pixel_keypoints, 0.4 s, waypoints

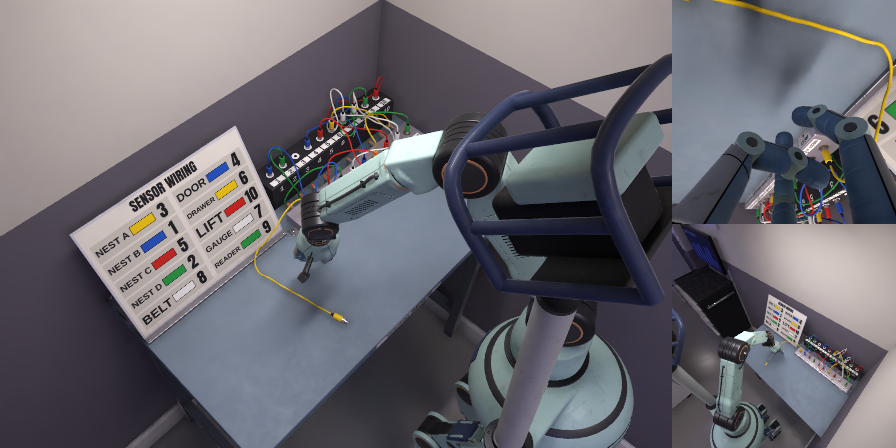R -44 75 1373, -5 36 93, -65 -72 25, 26, tips 0 28 102, 15 8 147, -15 9 147. Base. Camera 1240, 0 -60 -80

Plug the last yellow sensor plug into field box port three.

R461525499483578478470567486t500500500i500500499m499499500
